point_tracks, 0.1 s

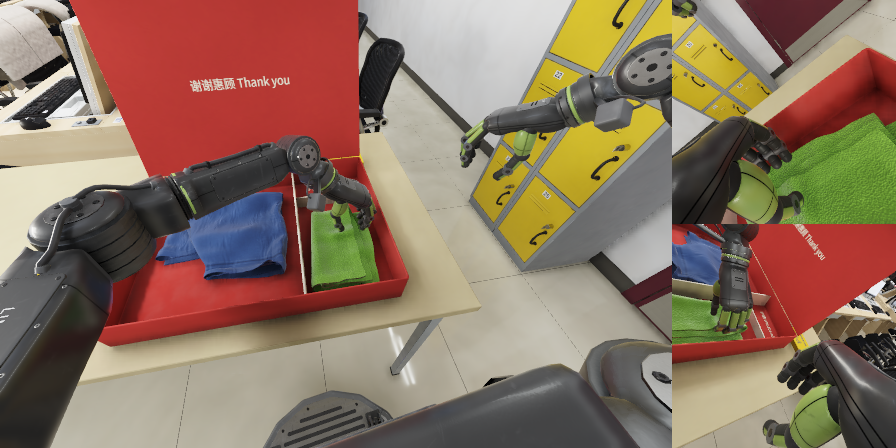R 279 -109 491, -7 62 78, -79 -51 34, 44, tips 14 18 124, 21 77 125, 4 77 125, -13 77 122, -27 79 109. L 37 3 606, 0 66 75, -98 14 -12, 34, tips 15 -22 124, 21 -72 125, 4 -72 125, -12 -72 121, -27 -74 109. Base. Head -16 49. Camera 521, 0 -66 -75
0: (522.4, 103.6, 0.398)
1: (499.2, 173.3, 0.481)
2: (466.0, 158.5, 0.502)
3: (0.014, 0.018, 0.124)
4: (0.021, 0.077, 0.125)
5: (0.004, 0.077, 0.125)
6: (-0.013, 0.077, 0.122)
7: (-0.027, 0.079, 0.109)
10: (353.6, 184.7, 0.516)
11: (339.5, 226.1, 0.603)
12: (362.2, 222.8, 0.609)
13: (0.015, -0.022, 0.124)
14: (0.021, -0.072, 0.125)
15: (0.004, -0.072, 0.125)
16: (-0.012, -0.072, 0.121)
17: (-0.027, -0.074, 0.109)
base: (0.000, 0.000, 0.000)
head: (-0.279, 0.849)

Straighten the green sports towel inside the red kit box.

0: (527.9, 104.1, 0.396)
1: (503.3, 174.0, 0.479)
2: (470.2, 158.4, 0.501)
3: (0.015, 0.017, 0.124)
5: (0.004, 0.076, 0.125)
6: (-0.012, 0.077, 0.122)
10: (353.1, 188.6, 0.524)
11: (339.4, 228.9, 0.611)
12: (361.7, 225.6, 0.617)
13: (0.015, -0.023, 0.125)
15: (0.004, -0.071, 0.125)
